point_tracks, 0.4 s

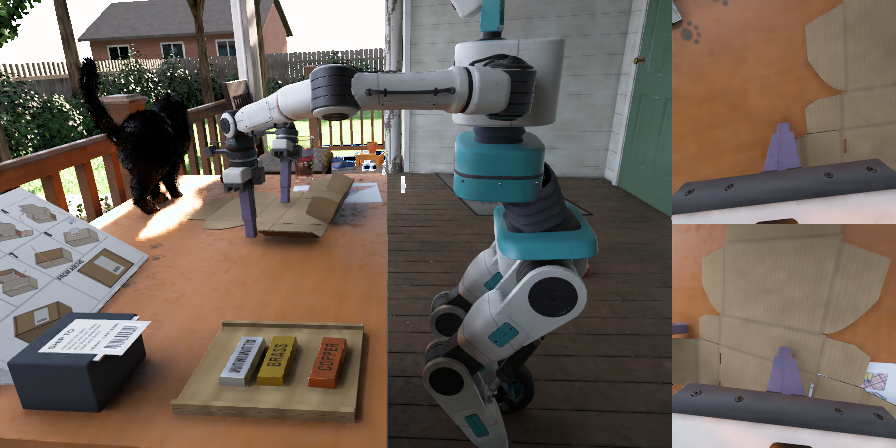R -151 -75 1354, -3 100 2, 22 -1 98, 0. L -205 19 1101, 5 94 35, 21 -35 91, 0. Base. Camera 413, -5 -94 -35
0: (285.2, 157.2, 1.352)
1: (283.1, 197.5, 1.344)
2: (285.3, 197.8, 1.364)
10: (244.5, 183.0, 1.060)
11: (251.9, 229.5, 1.110)
12: (248.7, 232.6, 1.092)
base: (0.000, 0.000, 0.000)

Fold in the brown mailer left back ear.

0: (285.3, 161.7, 1.348)
1: (283.0, 202.2, 1.340)
2: (285.2, 202.4, 1.359)
10: (244.7, 182.9, 1.059)
11: (251.9, 229.5, 1.110)
12: (248.7, 232.5, 1.092)
